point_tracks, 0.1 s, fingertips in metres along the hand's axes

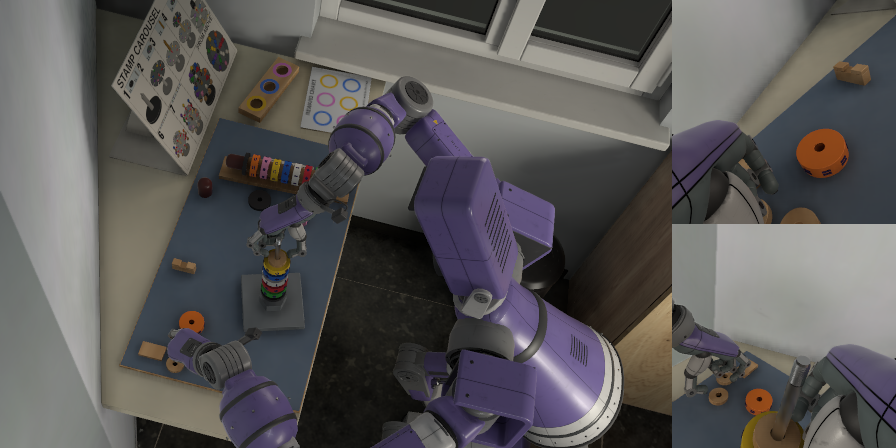R -114 66 1534, -9 78 61, -99 -3 -12, 20, tips 17 22 106, 17 71 106, 6 44 71, -10 40 63. L -280 266 1583, -5 43 90, 83 51 -20, 27, tips 16 -18 106, 16 -76 107, 6 -43 75, -10 -40 66. Base. Camera 1539, 12 -53 -84
0: (279.6, 207.9, 1.460)
1: (286.8, 257.0, 1.536)
2: (266.2, 256.6, 1.532)
3 thumb: (0.017, 0.022, 0.106)
4 index: (0.017, 0.071, 0.106)
5 middle: (0.006, 0.044, 0.071)
6 ring: (-0.010, 0.040, 0.063)
10: (188.8, 337.3, 1.475)
11: (205.4, 361.2, 1.579)
12: (186.8, 348.5, 1.588)
13 thumb: (0.016, -0.018, 0.106)
14 index: (0.016, -0.076, 0.107)
15 middle: (0.006, -0.043, 0.075)
16 ring: (-0.010, -0.040, 0.066)
base: (0.000, 0.000, 0.000)

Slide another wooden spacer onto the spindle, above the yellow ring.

0: (280.4, 192.5, 1.478)
1: (288.4, 241.8, 1.555)
2: (265.7, 241.5, 1.549)
3 thumb: (0.016, 0.017, 0.110)
4 index: (0.016, 0.076, 0.111)
5 middle: (0.006, 0.043, 0.071)
6 ring: (-0.010, 0.040, 0.064)
10: (188.9, 337.1, 1.475)
11: (205.4, 361.1, 1.579)
12: (186.8, 348.4, 1.588)
13 thumb: (0.016, -0.017, 0.106)
14 index: (0.016, -0.075, 0.107)
15 middle: (0.006, -0.043, 0.074)
16 ring: (-0.010, -0.041, 0.066)
